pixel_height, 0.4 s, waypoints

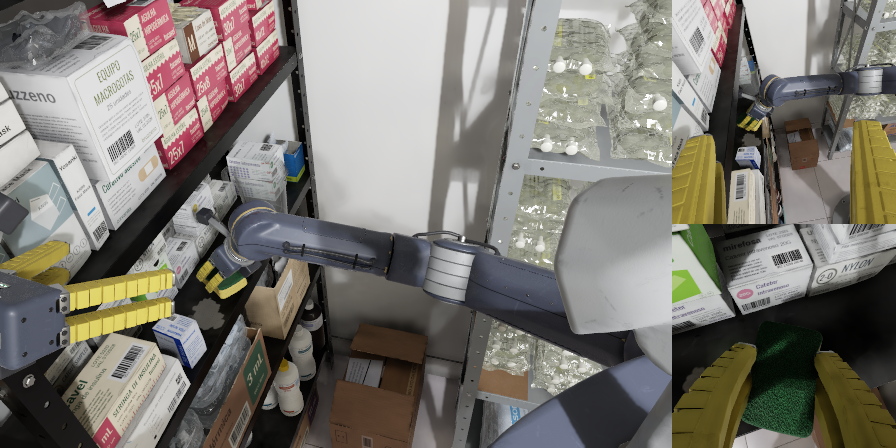R -289 762 751, -50 78 36, 63 5 78, 52. L -253 375 374, 32 48 82, 93 -1 -36, 110. Camera 805, -4 65 76, 100 6 0

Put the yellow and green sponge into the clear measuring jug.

R230229106520512521498 L116273430
